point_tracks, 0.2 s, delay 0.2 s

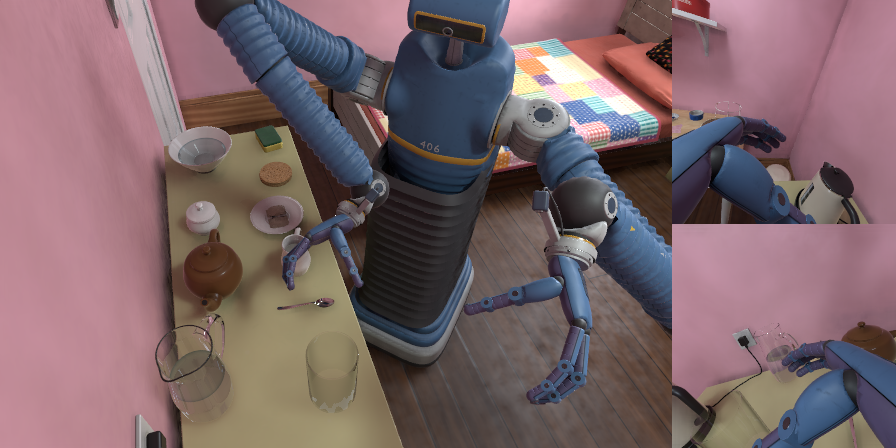R -22 119 963, 1 94 -33, -100 1 -1, 116, tips 15 -27 139, 23 111 142, 6 111 142, -11 112 137. L 221 165 631, -77 62 14, -42 -65 63, 116, tips 15 27 139, 23 -111 142, 6 -111 142, -11 -112 137. Camera 987, 0 -67 -74
0: (323.7, 225.6, 1.003)
1: (357.4, 281.1, 0.964)
2: (290.4, 281.8, 0.963)
3: (0.015, -0.027, 0.139)
4: (0.023, 0.111, 0.142)
5: (0.006, 0.111, 0.142)
6: (-0.011, 0.112, 0.137)
10: (576.9, 293.0, 0.615)
11: (470.6, 308.1, 0.675)
12: (536.1, 392.2, 0.588)
13: (0.015, 0.027, 0.139)
14: (0.023, -0.111, 0.142)
15: (0.006, -0.111, 0.142)
16: (-0.011, -0.112, 0.137)

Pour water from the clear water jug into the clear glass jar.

0: (325.1, 238.9, 1.034)
1: (358.0, 292.2, 0.987)
2: (292.5, 292.9, 0.986)
10: (501.3, 297.6, 0.630)
11: (406.8, 304.5, 0.704)
12: (448.4, 388.7, 0.613)
